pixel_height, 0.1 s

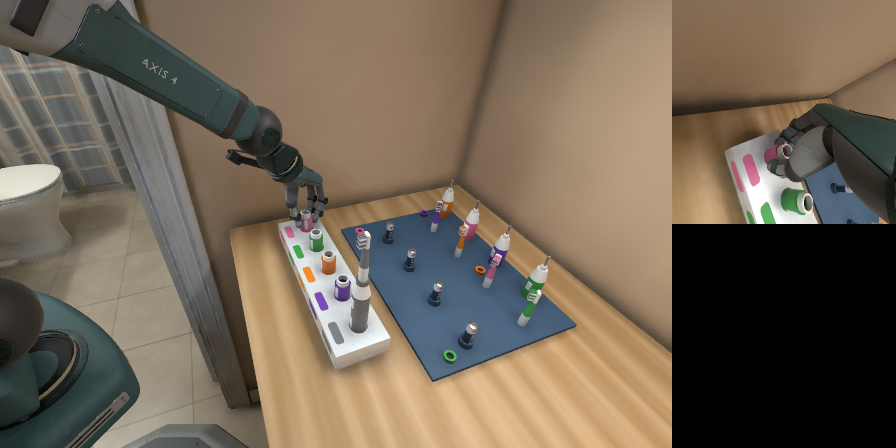R -57 419 569, 1 99 -13, 63 9 77, 21, tips 15 28 124, 22 65 126, 4 63 125. Base. Camera 485, 1 61 79, 100 -2 0

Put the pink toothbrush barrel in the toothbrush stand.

R305217065506516507485t501506499i500495499m500499500 B500500500
